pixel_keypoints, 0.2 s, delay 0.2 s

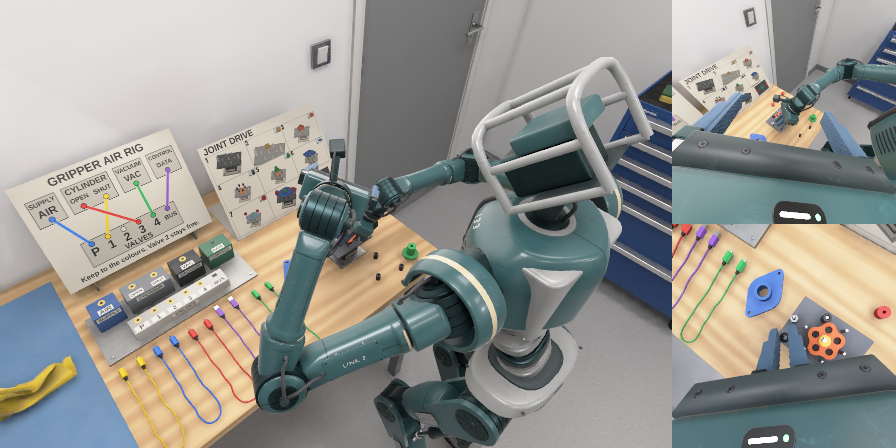R 12 41 1217, -56 57 60, 3 -71 70, 13. L 14 -81 828, 15 -33 93, 94 35 -3, 110. Base. Camera 1818, 2 -70 -71

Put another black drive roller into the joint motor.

R531451543505491546506484538 L496460500 B500500500
